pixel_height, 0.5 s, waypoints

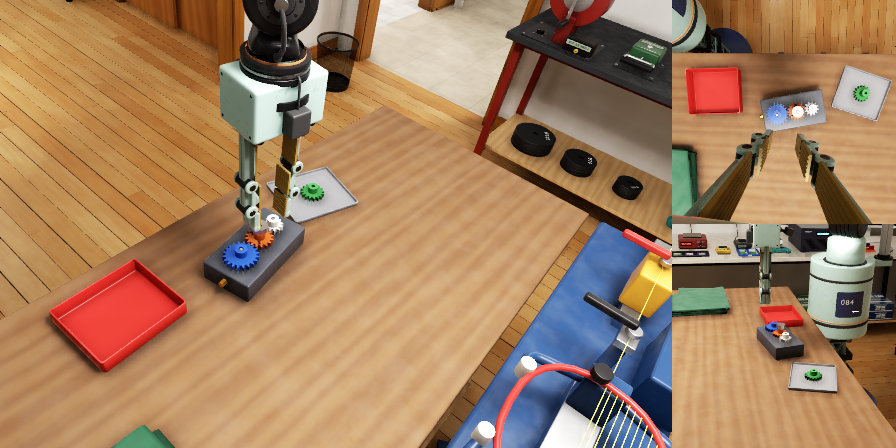R -37 548 603, 0 100 0, 74 0 67, 46. Camera 736, 9 68 72, 99 -13 0

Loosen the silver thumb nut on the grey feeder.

R264201172500580500500
